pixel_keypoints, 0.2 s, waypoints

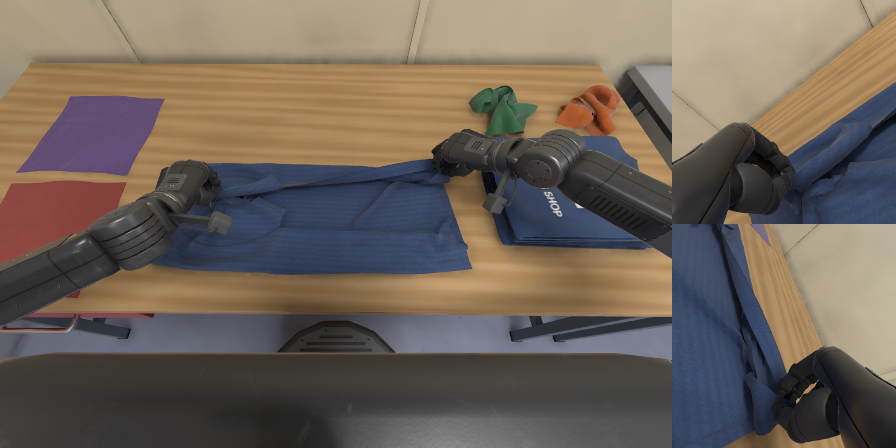R 245 -123 648, 0 17 99, -77 -63 11, 0, tips 17 43 122, 22 58 125, 4 59 125, -12 54 122, -27 56 109. L -247 -63 578, 0 13 99, 0 99 -13, 0, tips 16 -49 121, 21 -57 126, 4 -50 123, -12 -48 122, -28 -51 109. Base. Head 0 60. Camera 1375, 0 -47 -88

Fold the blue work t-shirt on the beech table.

R630393502610428502603420502t501513495i499490496m501496499r500500500l500500500 L349442523379472518380458518t504471482i499526488m501506497r500500500l500500500 B500500500
